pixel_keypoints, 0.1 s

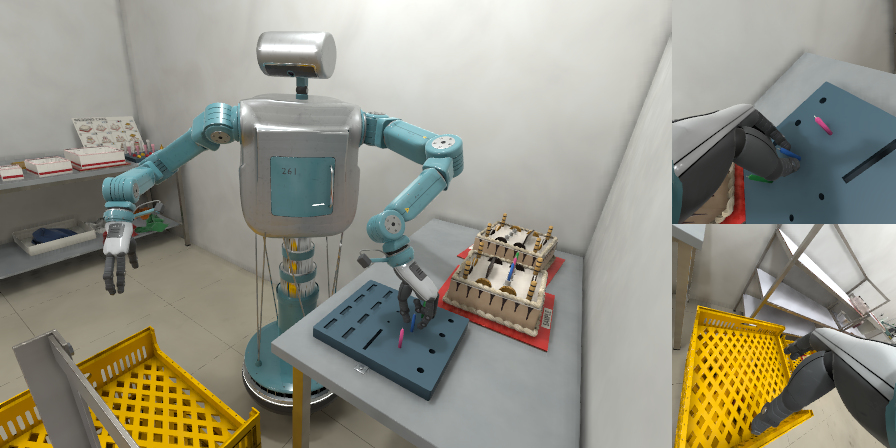R -532 132 840, -5 92 38, 19 38 -90, 96, tips 15 -12 123, 21 106 124, 4 106 125. L 176 218 745, -5 92 38, -81 -26 52, 7, tips 15 -31 124, 15 -63 126, 7 -44 74. Base. Camera 506, 5 -92 -38

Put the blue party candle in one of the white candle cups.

R282512500 L585575501570639503583648499t500500500i500500500m500499499 B500500500
